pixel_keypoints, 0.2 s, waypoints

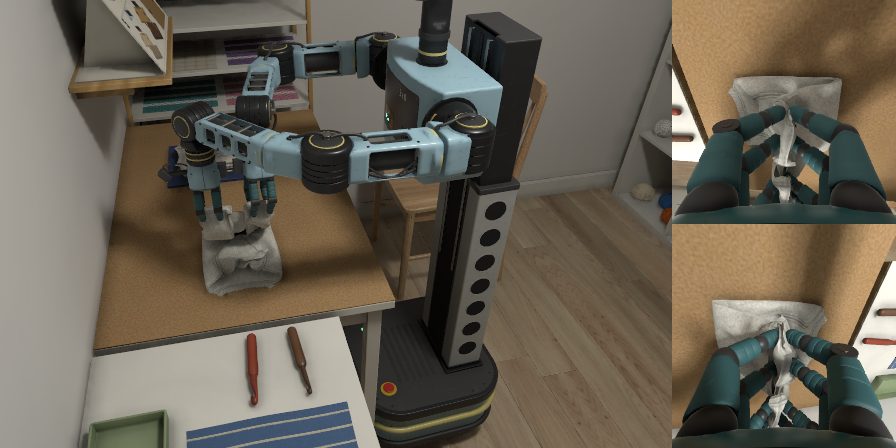R -168 -34 1259, 1 91 42, 33 39 -86, 2, tips 19 -9 128, 19 8 127, -19 9 129, -19 -8 128. L -275 -20 1239, 3 84 54, -21 -53 82, 0, tips 19 11 128, 19 -5 127, -19 -8 128, -19 10 128. Base. Camera 1640, 0 -80 -60

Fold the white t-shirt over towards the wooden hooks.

R423418497427493492428496497t500519490i500473483m500470480r500528481 L368431496377501493377506497t500482491i500525483m500529481r500471481 B500500500
